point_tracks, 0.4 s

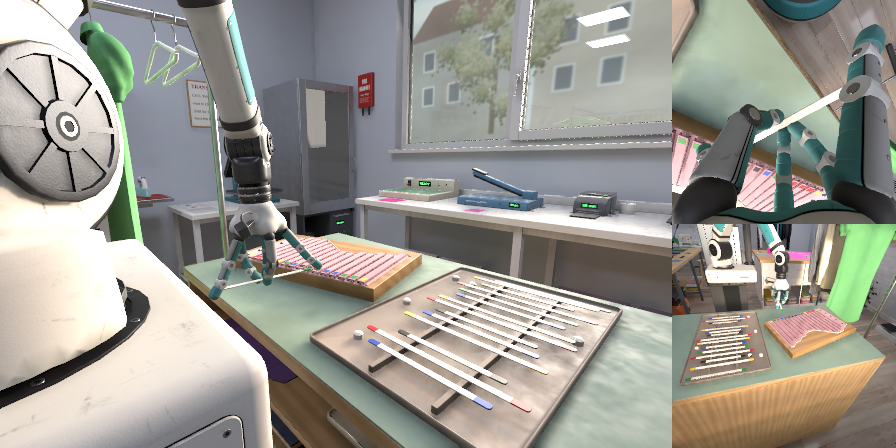R -141 102 650, 6 97 22, -58 -15 80, 10, tips 0 -13 146, 104 -34 137, 8 10 147, -7 10 147, -104 -34 137. Base. Camera 299, -2 -98 -21
0: (256.3, 215.4, 0.623)
1: (266.1, 277.3, 0.638)
2: (260.0, 273.2, 0.662)
3: (0.000, -0.013, 0.146)
4: (0.104, -0.034, 0.137)
5: (0.008, 0.010, 0.147)
6: (-0.007, 0.010, 0.147)
7: (-0.104, -0.034, 0.137)
base: (0.000, 0.000, 0.000)

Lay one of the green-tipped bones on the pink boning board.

0: (240.9, 215.3, 0.669)
1: (250.3, 272.1, 0.691)
2: (244.4, 270.2, 0.703)
3: (0.000, -0.011, 0.145)
4: (0.108, -0.035, 0.133)
5: (0.006, 0.008, 0.145)
6: (-0.006, 0.008, 0.146)
7: (-0.108, -0.035, 0.133)
